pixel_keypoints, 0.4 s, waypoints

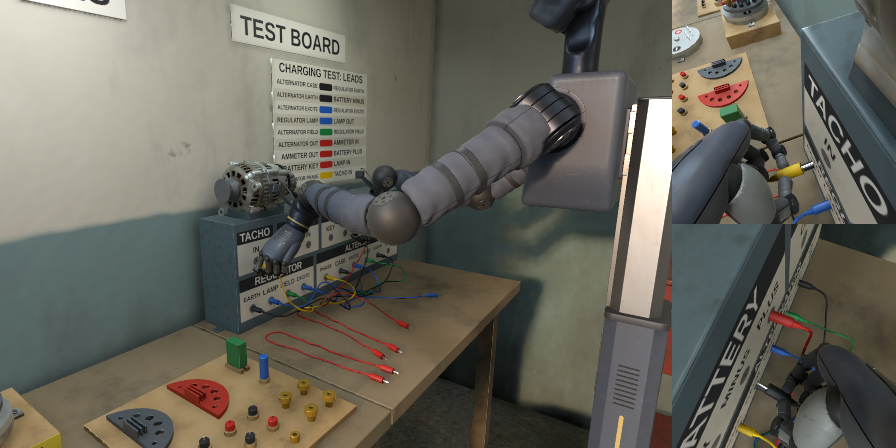R 60 53 1364, -63 77 -3, 48 42 77, 0, tips 18 37 105, 18 57 108, 7 45 63, -10 43 56, -22 41 51. L -160 121 1080, -19 78 60, 56 -42 72, 0, tips 18 -35 106, 22 -57 108, 7 -45 62, -10 -43 56, -22 -42 51. Base. Camera 496, 0 -98 -21

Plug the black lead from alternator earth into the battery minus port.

R542480501516521498520527504t503524482i506475480r500500500l500500500 L439515501435569499432573503t502487493i499513492m500500500r500501500l501501500 B500500500
